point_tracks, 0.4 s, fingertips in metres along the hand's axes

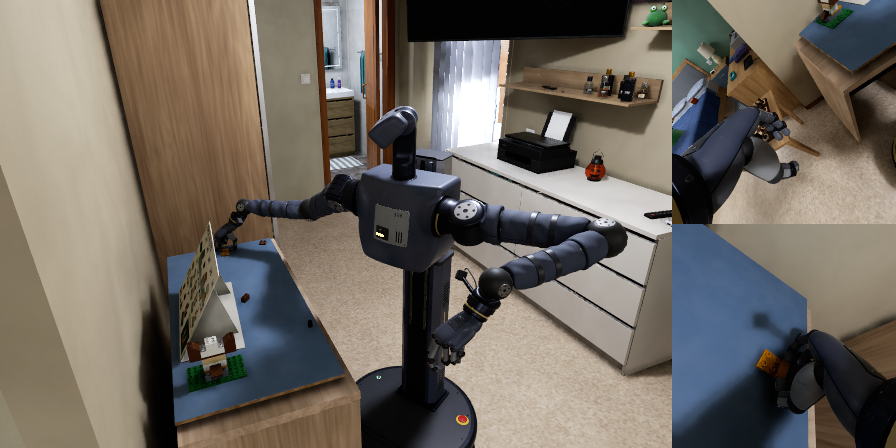R -484 120 2029, 4 92 40, -99 9 -9, 16, tips 18 26 107, 19 67 108, 6 45 62, -10 43 56, -22 42 51. L 262 325 1089, 5 91 40, 93 -18 31, 43, tips 15 -18 125, 24 -75 125, 6 -76 125, -10 -40 66, -22 -39 60. Base. Camera 1681, -5 -91 -40
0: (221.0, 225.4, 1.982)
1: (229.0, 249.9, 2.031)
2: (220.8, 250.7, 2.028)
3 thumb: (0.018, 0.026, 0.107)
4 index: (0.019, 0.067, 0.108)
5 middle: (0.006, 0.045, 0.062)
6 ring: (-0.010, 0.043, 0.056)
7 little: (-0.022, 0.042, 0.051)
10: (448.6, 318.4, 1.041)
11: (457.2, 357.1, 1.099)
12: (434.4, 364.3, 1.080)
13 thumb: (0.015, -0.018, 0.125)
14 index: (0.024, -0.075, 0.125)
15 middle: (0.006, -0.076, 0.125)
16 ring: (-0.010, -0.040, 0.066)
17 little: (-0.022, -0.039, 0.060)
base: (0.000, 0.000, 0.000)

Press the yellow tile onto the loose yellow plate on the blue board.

0: (220.6, 222.8, 1.976)
1: (229.3, 247.4, 2.026)
2: (220.0, 248.3, 2.022)
3 thumb: (0.018, 0.023, 0.107)
4 index: (0.019, 0.071, 0.108)
7 little: (-0.021, 0.041, 0.052)
10: (448.2, 318.3, 1.041)
11: (456.9, 357.0, 1.099)
12: (434.1, 364.2, 1.080)
17 little: (-0.021, -0.039, 0.060)
